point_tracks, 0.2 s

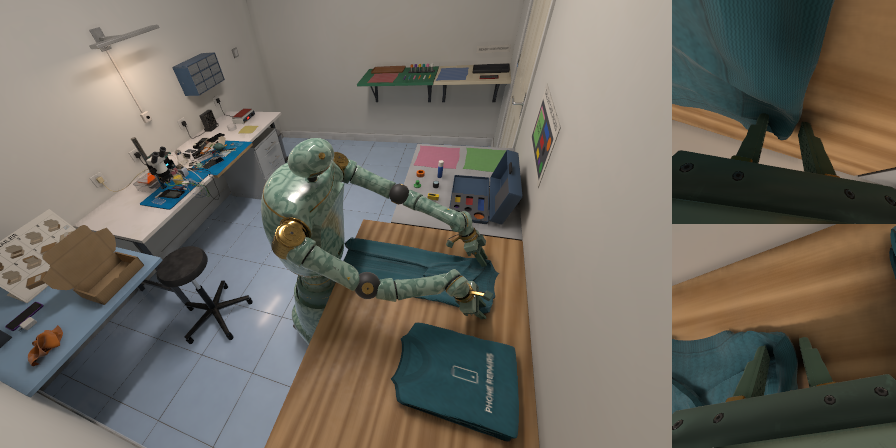R 538 319 1135, 68 58 45, -27 77 -57, 38. L 623 153 1300, 57 78 25, 43 -55 72, 38. Base. Camera 1884, -14 -73 -67
0: (465.0, 294.0, 1.081)
1: (481.1, 302.3, 1.151)
2: (481.1, 316.8, 1.118)
10: (469.4, 237.3, 1.270)
11: (483.3, 254.9, 1.320)
12: (482.1, 263.5, 1.279)
base: (0.000, 0.000, 0.000)

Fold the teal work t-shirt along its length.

0: (465.0, 294.6, 1.082)
1: (480.8, 303.5, 1.151)
2: (480.7, 316.6, 1.122)
10: (469.3, 237.4, 1.271)
11: (483.1, 255.4, 1.319)
12: (482.0, 263.1, 1.282)
base: (0.000, 0.000, -0.001)
